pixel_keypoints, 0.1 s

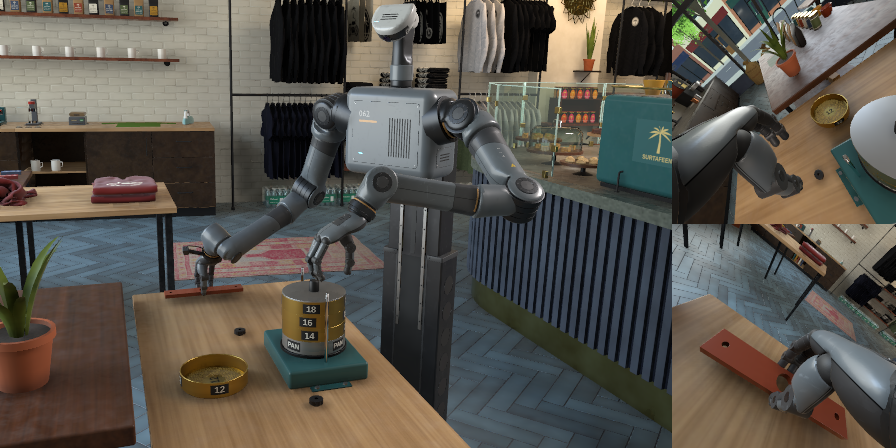R -431 207 2136, -9 98 20, -33 -22 92, 38, tips 16 20 123, 26 74 124, 6 74 124, -15 74 121. L -9 103 1472, -2 97 23, 92 -7 38, 58, tips 17 -9 123, 27 -84 125, 6 -84 125, -16 -84 121. Base. Camera 746, 2 -97 -23

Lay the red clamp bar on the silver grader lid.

R371526493371583496368578490t504535488i498479495m500488497r500494499 L506509473521587473488592474t500500500i500501500m500500500r500500500 B500500500
